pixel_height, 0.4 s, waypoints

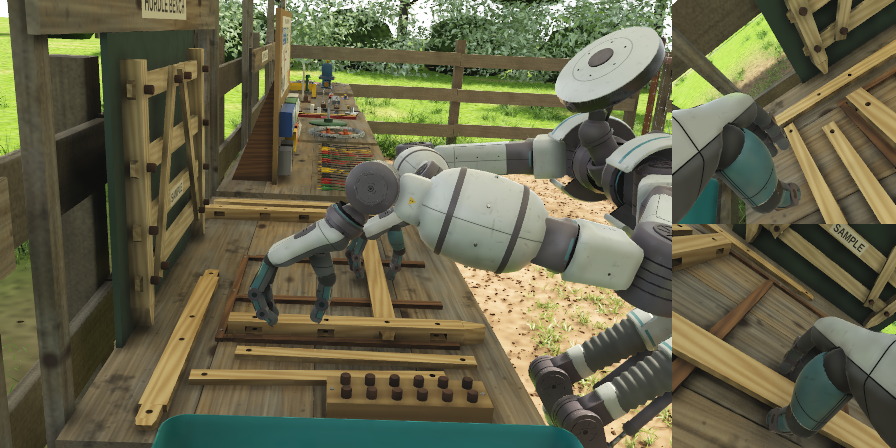R 122 557 1468, -3 100 0, -100 -3 -2, 54, tips 21 20 153, 29 95 155, 5 94 155. L -46 453 994, 0 100 0, 100 0 2, 51, tips 21 -22 153, 30 -94 154, 6 -94 154. Base. Camera 588, 1 29 96, 100 -5 0

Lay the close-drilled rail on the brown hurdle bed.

R374267039500500499503t501499500i500502500m500502500 L291310133501500501501t500500500i500500500m500501500 B500499500
